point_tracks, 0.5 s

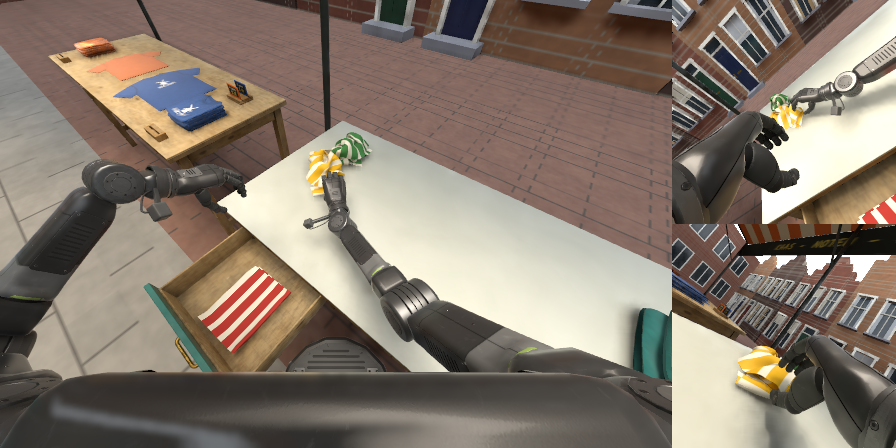R -34 -136 831, -14 -24 96, -12 -96 -25, 36, tips 15 21 125, 21 72 125, 4 73 126, -13 73 121, -28 75 109. L -268 -60 577, 18 41 89, -68 71 -19, 46, tips 15 -16 124, 21 -77 125, 4 -77 125, -13 -78 122, -28 -80 109. Base. Head 0 54. Camera 1447, 0 -58 -81
0: (329.7, 189.4, 0.716)
1: (326.7, 193.9, 0.838)
2: (324.8, 178.8, 0.824)
3: (0.015, 0.021, 0.125)
4: (0.021, 0.072, 0.125)
5: (0.004, 0.073, 0.126)
6: (-0.013, 0.073, 0.121)
7: (-0.028, 0.075, 0.109)
10: (196.8, 170.7, 0.470)
11: (221.1, 208.5, 0.571)
12: (240.7, 190.8, 0.583)
13: (0.015, -0.016, 0.124)
14: (0.021, -0.077, 0.125)
15: (0.004, -0.077, 0.125)
16: (-0.013, -0.078, 0.122)
17: (-0.028, -0.080, 0.109)
base: (0.000, 0.000, 0.000)
head: (0.001, 0.942)

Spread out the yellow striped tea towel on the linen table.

0: (329.6, 185.8, 0.729)
1: (326.7, 190.8, 0.852)
2: (324.8, 175.8, 0.837)
4: (0.021, 0.072, 0.126)
10: (196.8, 170.7, 0.470)
11: (221.1, 208.5, 0.571)
12: (240.6, 190.7, 0.583)
13: (0.015, -0.017, 0.124)
base: (0.000, 0.000, 0.001)
head: (-0.001, 0.941)
